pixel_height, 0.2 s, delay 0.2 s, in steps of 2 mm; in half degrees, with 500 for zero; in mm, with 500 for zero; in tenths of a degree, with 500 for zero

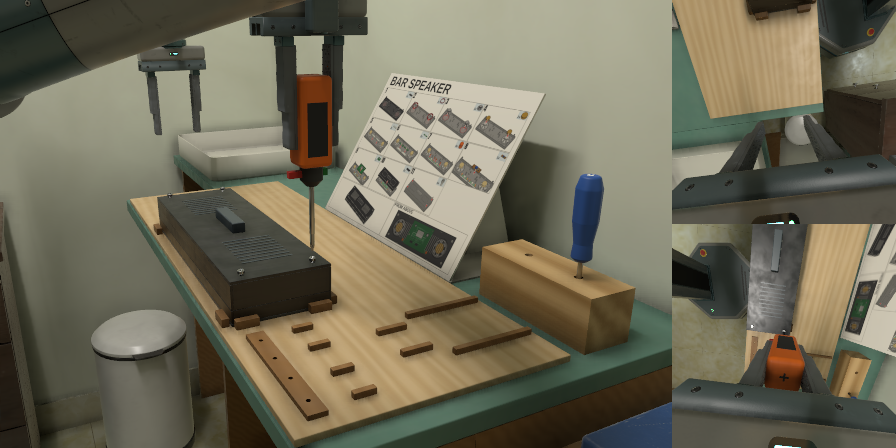R -31 135 759, 0 100 0, 90 0 44, 42. L -337 215 1333, 0 100 0, -90 0 -44, 70. Base. Camera 1167, 0 31 95, 100 1 0

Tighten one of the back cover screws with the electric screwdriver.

R310150507501500500483 L177126476500500500500 B500500500
